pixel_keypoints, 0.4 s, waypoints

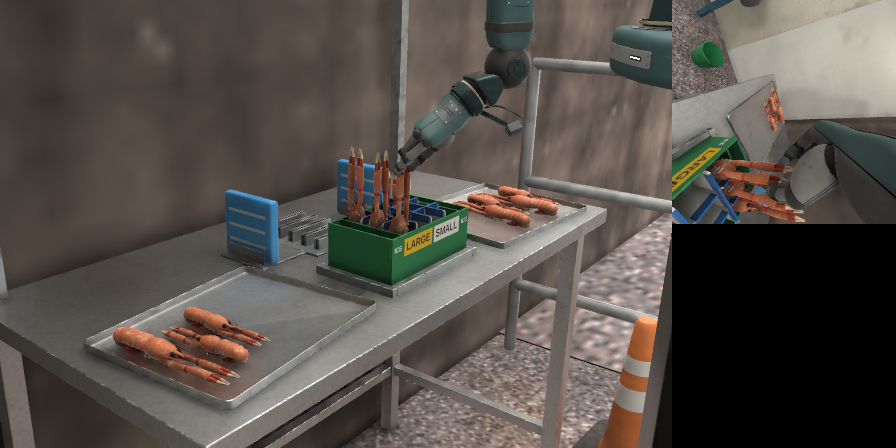R 123 -98 1258, -49 63 61, -64 22 -74, 13, tips 15 28 124, 15 68 125, 6 45 63. Base. Camera 522, 0 -95 -32

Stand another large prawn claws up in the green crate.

R611334497574407494567410501t502510497i502490498m500500500 B500500500
